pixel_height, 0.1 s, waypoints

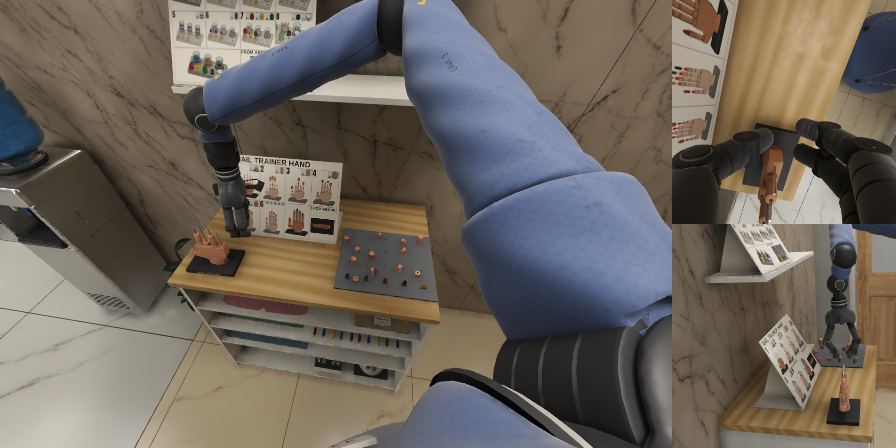R -284 563 577, -1 100 -6, 8 -6 -100, 22, tips 0 -23 176, 15 22 178, -15 22 178. Head -26 43. Camera 745, 0 69 72, 100 0 0

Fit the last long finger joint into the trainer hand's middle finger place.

R286232160501475499501t500501500i500500500m500500500 E501500
